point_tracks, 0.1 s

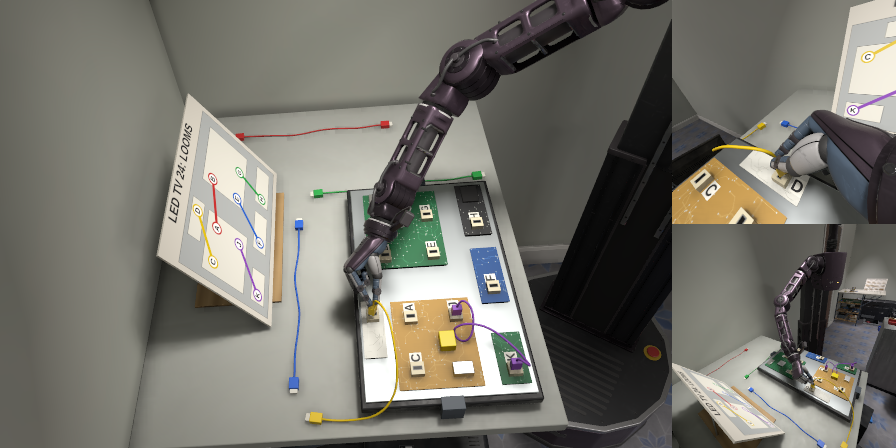R 65 140 1088, 26 96 3, -95 26 -14, 0, tips 13 32 105, 14 44 106, 5 38 53, -9 36 47, -18 35 43. Base. Camera 1040, -6 -62 -78
0: (353.0, 236.1, 1.085)
1: (375.1, 297.1, 1.090)
2: (364.9, 300.1, 1.087)
3: (0.013, 0.032, 0.105)
4: (0.014, 0.044, 0.106)
5: (0.005, 0.038, 0.053)
6: (-0.009, 0.036, 0.047)
7: (-0.018, 0.035, 0.043)
base: (0.000, 0.000, 0.000)

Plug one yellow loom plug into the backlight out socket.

0: (352.9, 236.1, 1.085)
1: (375.0, 297.1, 1.090)
2: (364.8, 300.2, 1.087)
3: (0.013, 0.043, 0.101)
4: (0.016, 0.033, 0.101)
6: (-0.008, 0.036, 0.047)
